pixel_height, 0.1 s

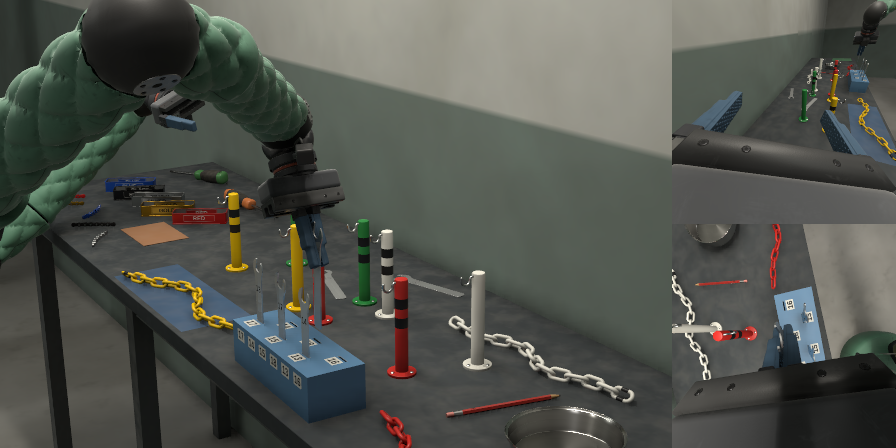R -38 501 1499, 23 87 -43, -88 0 -48, 2. L -271 443 2294, 78 7 -62, -61 29 -74, 110. Camera 698, -1 29 96, 100 2 0

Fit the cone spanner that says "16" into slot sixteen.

R332267196500500500498 L209112255500500500500
